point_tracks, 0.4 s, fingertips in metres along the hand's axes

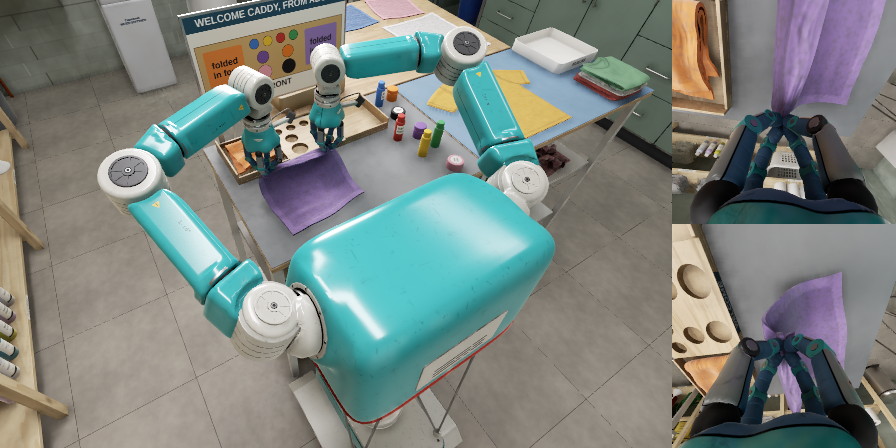R -24 -205 975, -3 63 77, -36 72 -60, 5, tips 0 -9 122, 9 0 122, 0 10 123, -9 0 123. L -170 -134 915, -1 64 77, 100 4 -2, 3, tips 0 7 123, 10 0 124, 0 -9 122, -7 0 123. Base. Camera 747, 2 -63 -78
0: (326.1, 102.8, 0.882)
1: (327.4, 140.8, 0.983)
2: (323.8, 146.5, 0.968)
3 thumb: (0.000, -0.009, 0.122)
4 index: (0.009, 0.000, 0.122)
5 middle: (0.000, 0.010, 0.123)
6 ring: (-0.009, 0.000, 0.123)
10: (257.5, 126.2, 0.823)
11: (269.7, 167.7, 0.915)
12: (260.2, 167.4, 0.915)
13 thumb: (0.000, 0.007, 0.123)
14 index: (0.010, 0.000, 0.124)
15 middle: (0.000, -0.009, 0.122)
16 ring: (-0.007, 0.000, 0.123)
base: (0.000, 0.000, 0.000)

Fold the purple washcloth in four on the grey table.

0: (312.9, 102.0, 0.944)
1: (314.4, 138.2, 1.044)
2: (312.5, 142.7, 1.031)
3 thumb: (0.000, 0.022, 0.095)
4 index: (-0.031, 0.000, 0.080)
5 middle: (0.000, -0.031, 0.080)
6 ring: (0.031, 0.000, 0.079)
10: (247.9, 124.5, 0.884)
11: (259.4, 163.6, 0.977)
12: (252.1, 162.5, 0.979)
13 thumb: (0.000, -0.024, 0.094)
14 index: (-0.032, 0.000, 0.079)
15 middle: (0.000, 0.031, 0.080)
16 ring: (0.033, 0.000, 0.078)
